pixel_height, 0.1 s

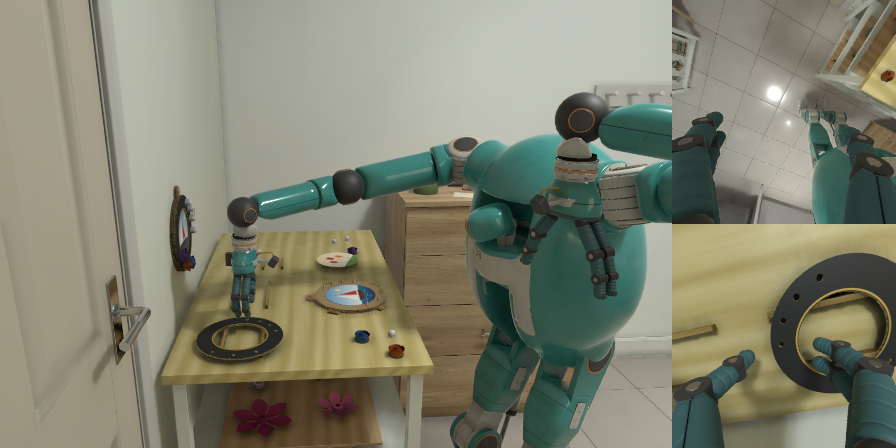R -219 560 1203, -1 100 0, -9 0 -100, 63, tips 0 -41 146, 12 40 147, -12 39 147. L 354 305 777, 1 100 0, -46 0 89, 126, tips 0 75 145, 12 -74 147, -12 -74 147. Base. Camera 619, 0 28 96, 100 0 0

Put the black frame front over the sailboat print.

R250310041499512500491t500505500i500495500m500495500 L563270314 B500500500
